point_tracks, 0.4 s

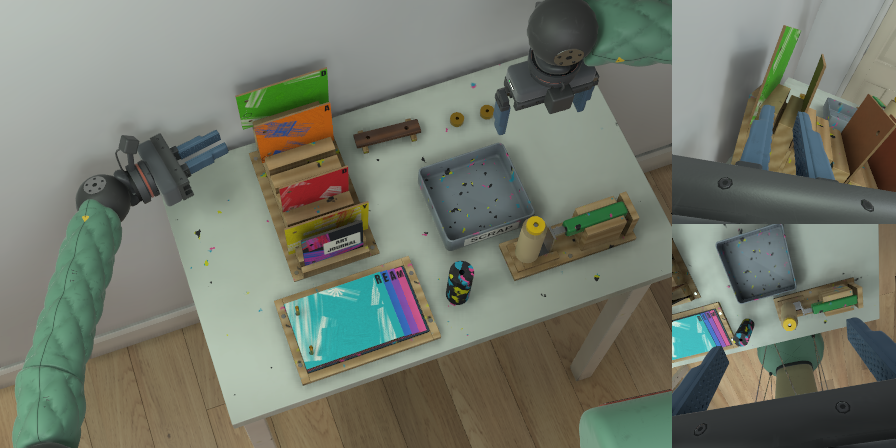R 293 -159 1536, 4 41 91, 95 -29 9, 110. L -199 -133 1780, 87 -46 19, 49 74 -46, 19. Base. Camera 1708, -4 -41 -91
0: (551.2, 67.3, 1.426)
1: (496.5, 125.1, 1.530)
2: (581.3, 100.0, 1.542)
10: (150.9, 175.8, 1.757)
11: (220.9, 151.4, 1.771)
12: (210.4, 134.8, 1.789)
base: (0.000, 0.000, 0.000)

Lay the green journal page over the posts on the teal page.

0: (551.3, 67.1, 1.427)
1: (496.4, 124.9, 1.530)
2: (581.2, 100.0, 1.542)
10: (165.5, 149.2, 1.769)
11: (234.8, 124.5, 1.782)
12: (223.5, 106.3, 1.794)
